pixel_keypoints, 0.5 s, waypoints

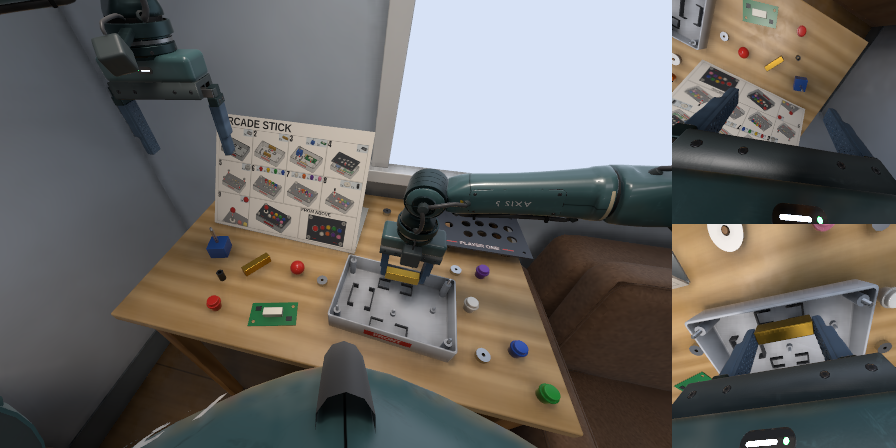R 142 103 537, 1 72 69, 96 18 -20, 69. L -227 -122 391, 0 72 69, -100 -2 2, 110. Base. Camera 514, 0 -72 -69

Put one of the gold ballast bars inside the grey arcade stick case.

R570526549543574540578588542 L314244500 B500500500
